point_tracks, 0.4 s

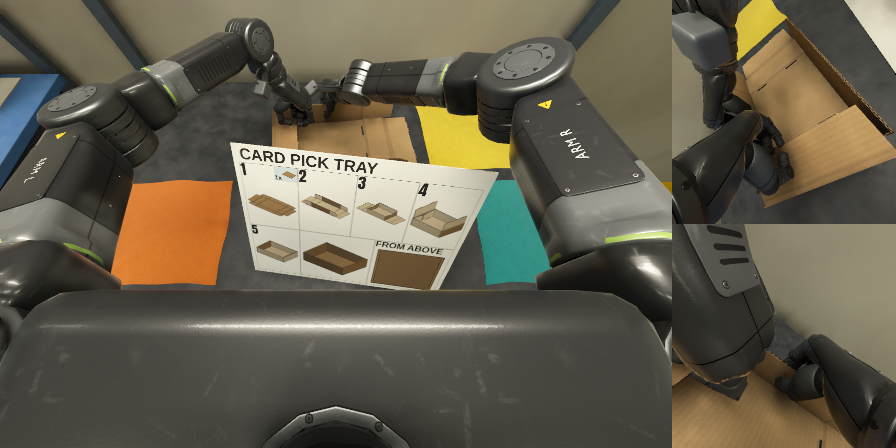R -30 -332 722, -22 32 92, -26 -93 26, 0, tips 15 41 124, 20 54 125, 5 51 125, -12 49 120, -27 50 109. L -118 -270 670, -27 41 87, -95 5 -31, 0, tips 17 -36 103, 18 -60 105, 6 -44 69, -9 -40 61, -21 -39 56. Base. Head 0 66. Camera 573, 0 -39 -92
0: (333.3, 76.3, 0.612)
1: (325.7, 114.4, 0.720)
2: (324.0, 109.0, 0.725)
3: (0.015, 0.041, 0.124)
4: (0.020, 0.054, 0.125)
5: (0.005, 0.051, 0.125)
6: (-0.012, 0.049, 0.120)
7: (-0.027, 0.050, 0.109)
10: (298.0, 86.4, 0.565)
11: (288.5, 125.2, 0.667)
12: (295.9, 125.7, 0.673)
13: (0.017, -0.036, 0.103)
14: (0.018, -0.060, 0.105)
15: (0.006, -0.044, 0.069)
16: (-0.009, -0.040, 0.061)
17: (-0.021, -0.039, 0.056)
base: (0.000, 0.000, 0.000)
head: (0.001, 1.152)

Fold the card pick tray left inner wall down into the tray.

0: (333.8, 78.0, 0.616)
1: (326.3, 115.7, 0.724)
2: (324.7, 110.3, 0.730)
3: (0.010, 0.068, 0.111)
4: (0.019, 0.034, 0.115)
5: (0.005, 0.044, 0.122)
6: (-0.011, 0.044, 0.118)
7: (-0.027, 0.050, 0.108)
10: (298.8, 88.8, 0.569)
11: (285.6, 126.5, 0.667)
12: (294.1, 127.6, 0.675)
13: (0.018, -0.033, 0.105)
14: (0.018, -0.059, 0.107)
15: (0.006, -0.044, 0.067)
16: (-0.010, -0.041, 0.059)
17: (-0.021, -0.040, 0.054)
